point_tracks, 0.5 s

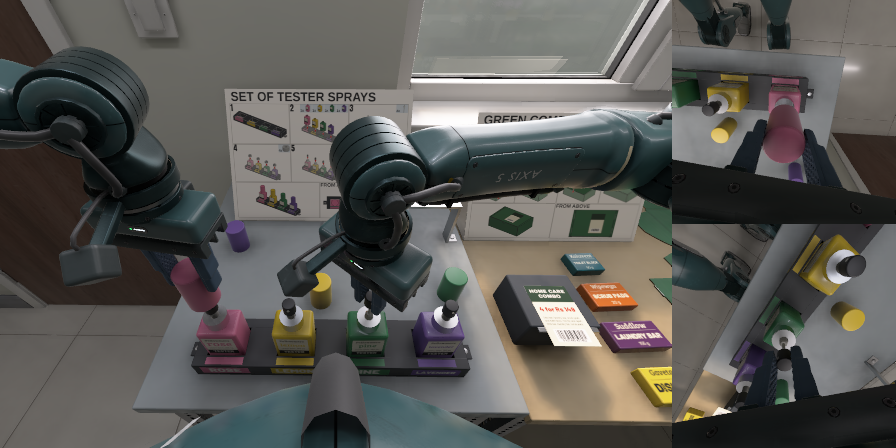R 44 96 379, 7 66 75, -74 -47 48, 17. L -173 64 354, 0 71 70, -98 -12 13, 40. Base. Head 0 45. Camera 508, 0 -71 -70
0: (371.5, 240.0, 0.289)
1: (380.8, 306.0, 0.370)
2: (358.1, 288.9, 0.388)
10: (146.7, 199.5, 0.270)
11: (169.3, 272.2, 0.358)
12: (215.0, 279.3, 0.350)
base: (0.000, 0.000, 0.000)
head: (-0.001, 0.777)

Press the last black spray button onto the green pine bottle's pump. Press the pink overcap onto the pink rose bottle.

0: (370.4, 249.1, 0.297)
1: (377.5, 310.0, 0.380)
2: (359.5, 296.2, 0.394)
10: (146.5, 199.0, 0.270)
11: (170.5, 272.1, 0.358)
12: (213.4, 278.8, 0.350)
